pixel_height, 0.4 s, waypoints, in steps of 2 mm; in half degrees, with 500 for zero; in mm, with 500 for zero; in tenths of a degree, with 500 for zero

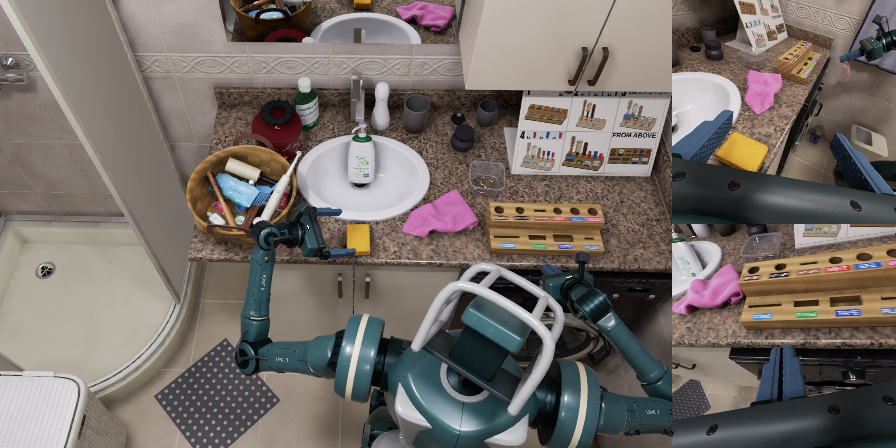R 519 1339 716, -16 62 77, 98 1 20, 2. L -5 1257 785, 88 38 27, 28 4 -96, 110. Base. Camera 2327, -2 84 54, 100 2 0

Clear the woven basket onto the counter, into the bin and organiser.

R558294456500504500502 L343231535 B500500500
